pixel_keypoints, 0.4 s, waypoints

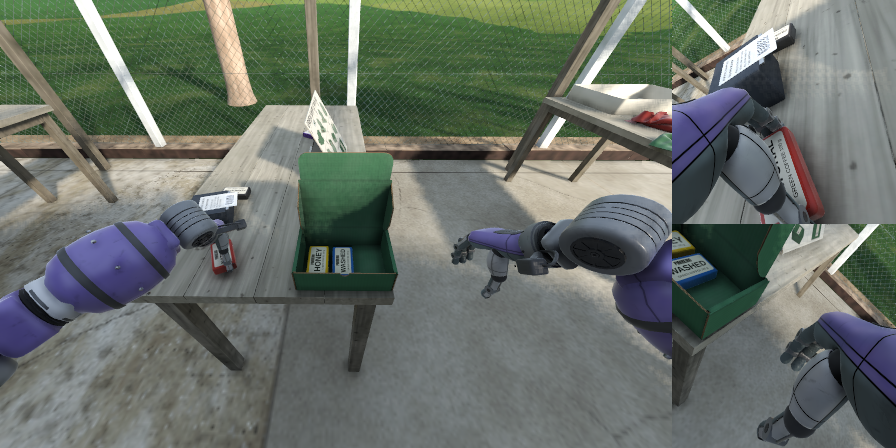R 273 100 449, 1 78 63, -21 -61 76, 68, tips 15 6 125, 21 89 125, 4 88 125, -12 89 121. L -301 76 616, 0 73 68, 45 61 -65, 96, tips 15 14 122, 21 -102 125, 4 -100 125, -13 -99 121. Base. Head 0 43. Camera 1291, 0 -73 -68

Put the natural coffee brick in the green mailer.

R660505500651603494619548505t500500500i500501500m500500500r500500500 L368466430389542443384503437t500485504i500507502m500503500r500503501 B500500500
